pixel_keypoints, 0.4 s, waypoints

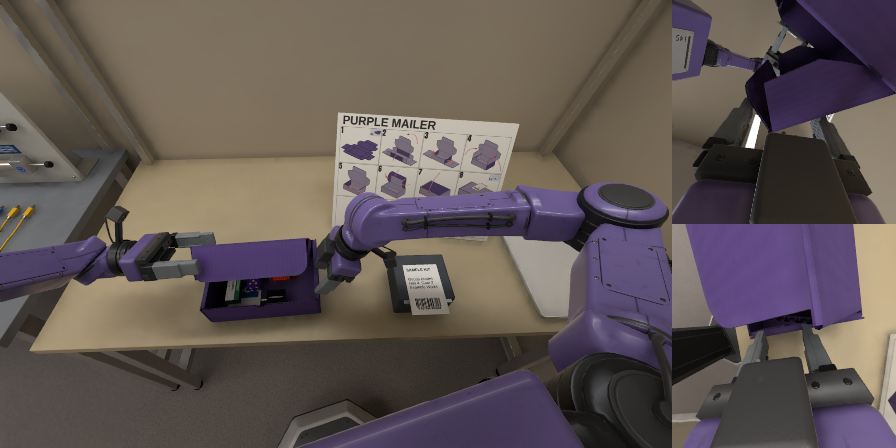R -30 114 622, -43 58 69, -7 -78 62, 50. L -262 55 557, 100 -7 4, -7 -49 87, 84. Base. Head -16 52. Camera 644, 0 -62 -79

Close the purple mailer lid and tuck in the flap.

R510536506486603504485556509 L305563514373530496361587537 B500500500 E501500
